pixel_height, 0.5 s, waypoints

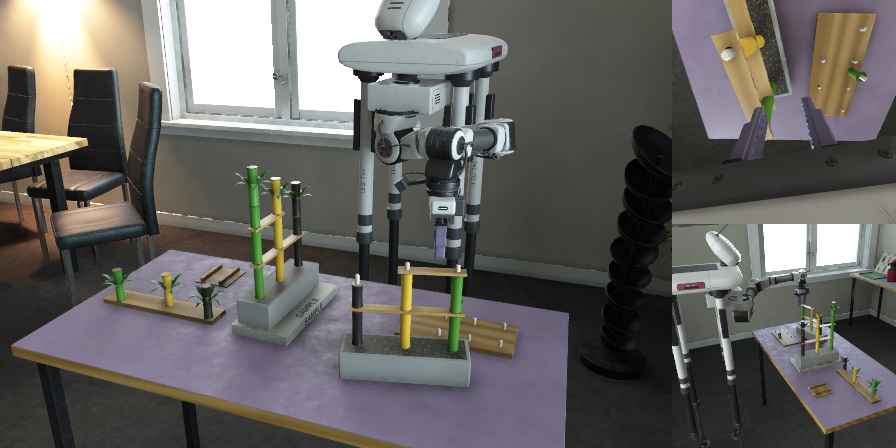R 214 478 1135, 0 100 -1, 13 1 99, 40. Base. Camera 761, 0 35 94, 100 1 0

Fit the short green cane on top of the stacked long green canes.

R456250219501500500506 B500500500
